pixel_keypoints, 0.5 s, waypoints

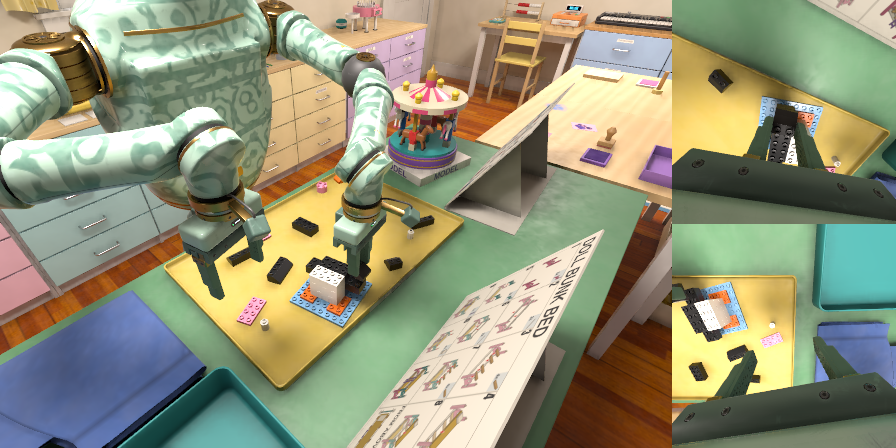R -151 73 558, 2 78 63, -51 54 -67, 79. L 44 75 697, 0 79 62, -55 52 -66, 31. Base. Camera 598, -1 -78 -62

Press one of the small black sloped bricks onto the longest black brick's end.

R385475500 L523490510519568524523558495 B500500500
